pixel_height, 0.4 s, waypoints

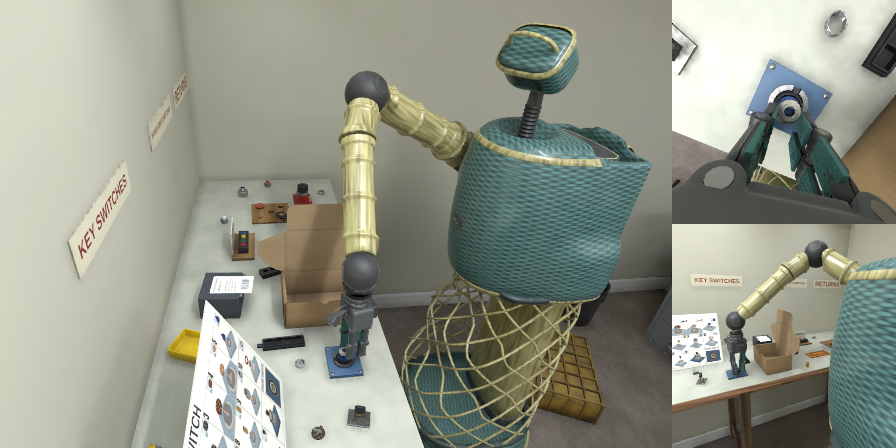R 86 800 776, 0 100 0, -34 0 94, 26. Base. Camera 850, 3 50 86, 100 -5 0

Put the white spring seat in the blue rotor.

R352347042500500500495 B500500500
